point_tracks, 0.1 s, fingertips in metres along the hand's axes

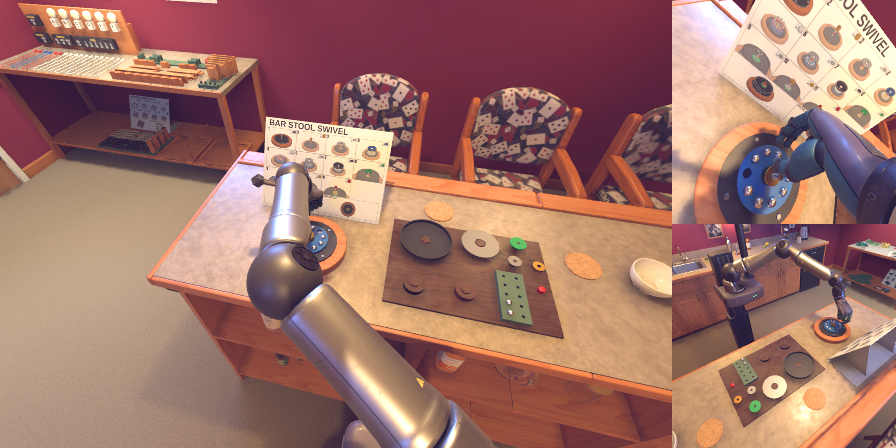R -96 -24 934, -2 75 66, 20 -65 74, 22, tips 15 28 124, 24 66 125, 7 66 125, -10 41 65, -22 40 58. Base. Camera 774, 0 -68 -73
0: (300.9, 181.7, 0.854)
1: (300.9, 219.6, 0.918)
2: (304.8, 210.7, 0.949)
3 thumb: (0.015, 0.028, 0.124)
4 index: (0.024, 0.066, 0.125)
5 middle: (0.007, 0.066, 0.125)
6 ring: (-0.010, 0.041, 0.065)
7 little: (-0.022, 0.040, 0.058)
base: (0.000, 0.000, 0.000)

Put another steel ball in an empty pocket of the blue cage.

0: (309.5, 178.0, 0.830)
1: (308.8, 217.2, 0.894)
2: (313.1, 208.2, 0.925)
6 ring: (-0.010, 0.041, 0.066)
7 little: (-0.022, 0.040, 0.059)
